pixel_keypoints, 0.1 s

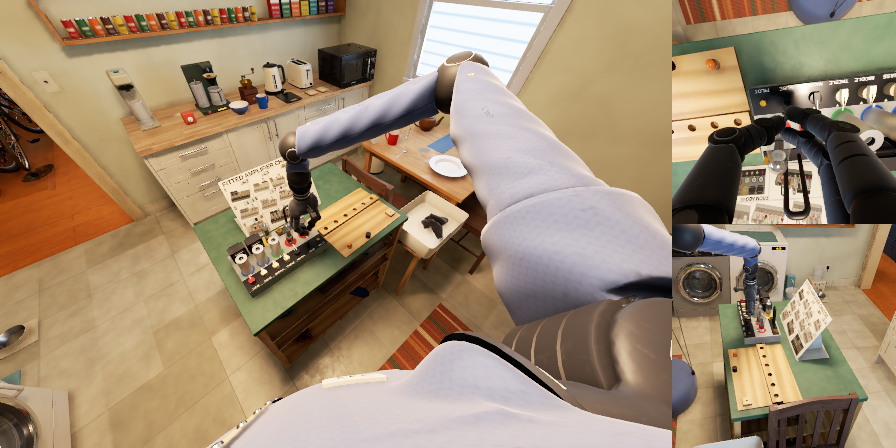R -118 17 907, 0 65 76, -87 38 -33, 0, tips 0 -9 176, 15 10 178, -15 7 176. Base. Head -17 49. Camera 1711, 1 -65 -76

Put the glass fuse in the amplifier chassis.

R467483528472511525468514525t500504498i500494498m500500500
